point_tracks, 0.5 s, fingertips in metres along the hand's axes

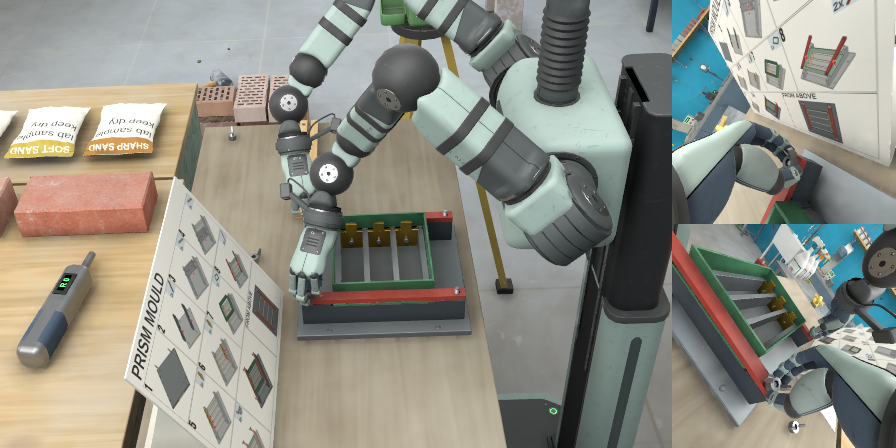R -49 -18 1605, 5 78 63, 15 61 -77, 15, tips 13 27 104, 20 54 105, 5 54 104, -9 34 55. L -47 111 1446, 4 77 64, 36 -61 71, 14, tips 13 -27 103, 20 -54 104, 5 -54 104, -8 -34 54. Base. Camera 1065, -5 -78 -63
0: (303.4, 159.0, 1.530)
1: (306.9, 207.4, 1.618)
2: (309.3, 218.9, 1.591)
3 thumb: (0.013, 0.027, 0.104)
4 index: (0.020, 0.054, 0.105)
5 middle: (0.005, 0.054, 0.104)
6 ring: (-0.009, 0.034, 0.055)
10: (301.9, 235.0, 1.370)
11: (310.4, 283.6, 1.458)
12: (302.5, 297.1, 1.434)
13 thumb: (0.013, -0.027, 0.103)
14 index: (0.020, -0.054, 0.104)
15 middle: (0.005, -0.054, 0.104)
16 ring: (-0.008, -0.034, 0.054)
base: (0.000, 0.000, 0.000)

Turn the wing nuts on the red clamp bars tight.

0: (304.2, 159.3, 1.528)
1: (311.1, 210.2, 1.610)
2: (306.0, 216.4, 1.597)
3 thumb: (0.014, 0.040, 0.100)
4 index: (0.019, 0.045, 0.103)
5 middle: (0.005, 0.045, 0.102)
6 ring: (-0.009, 0.034, 0.054)
10: (301.9, 235.2, 1.369)
11: (314.3, 286.6, 1.452)
12: (299.7, 294.3, 1.439)
13 thumb: (0.014, -0.032, 0.103)
14 index: (0.020, -0.048, 0.105)
15 middle: (0.005, -0.051, 0.104)
16 ring: (-0.008, -0.034, 0.056)
base: (0.000, 0.000, 0.001)
